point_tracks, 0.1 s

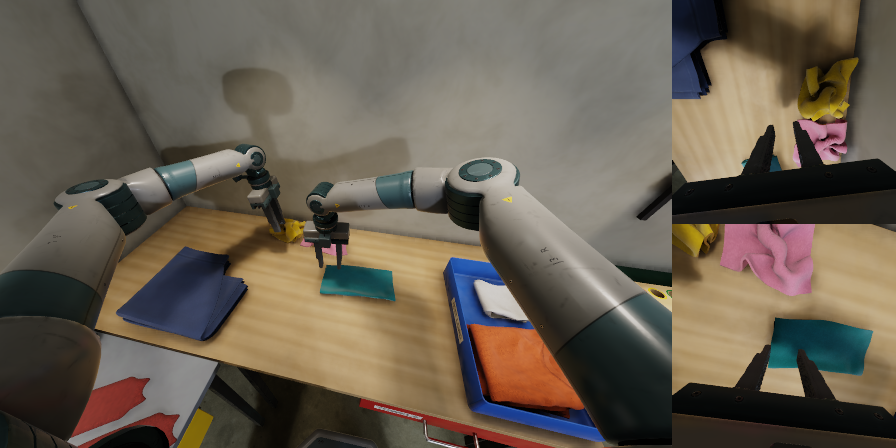R -19 132 744, 5 76 65, 99 5 -13, 49. L -206 3 813, 17 77 62, 17 -64 75, 34. Base. Camera 675, 0 -76 -65
0: (326.5, 236.8, 0.666)
1: (319.1, 262.1, 0.748)
2: (339.5, 263.5, 0.739)
10: (266.2, 196.1, 0.738)
11: (280.8, 219.2, 0.833)
12: (275.5, 228.8, 0.793)
base: (0.000, 0.000, 0.000)

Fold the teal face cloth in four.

0: (325.3, 244.0, 0.681)
1: (318.5, 268.1, 0.763)
2: (338.5, 269.5, 0.754)
10: (266.2, 196.2, 0.739)
11: (280.8, 219.2, 0.833)
12: (275.5, 228.8, 0.793)
